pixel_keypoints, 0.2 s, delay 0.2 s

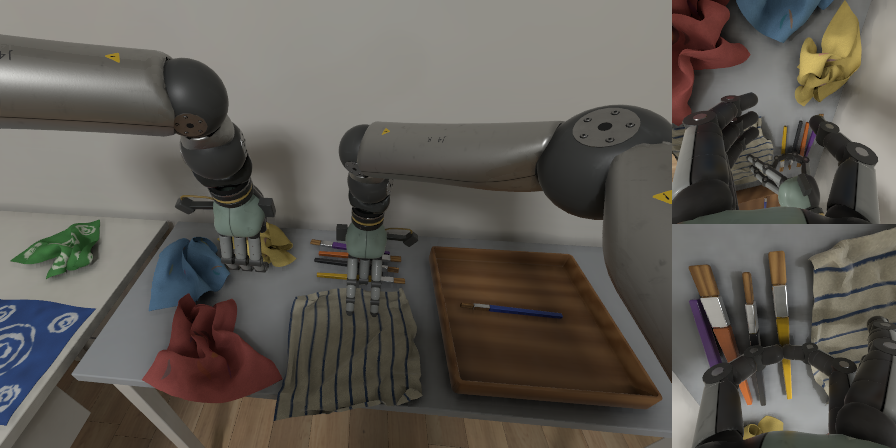R 58 111 697, 0 79 61, -9 61 -79, 0, tips 0 -9 129, 23 93 137, 0 5 131, -23 97 134. L -146 36 597, 2 56 83, 10 -83 55, 60, tips 0 40 145, 23 -38 147, 0 -38 147, -23 -38 147. Base. Camera 551, 0 -76 -66

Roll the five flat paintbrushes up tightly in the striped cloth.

R529511501526571500526581500t500501499i500499501m500497498r500500500 L403469500425499502414559497t500500500i500500500m500500500r500500500
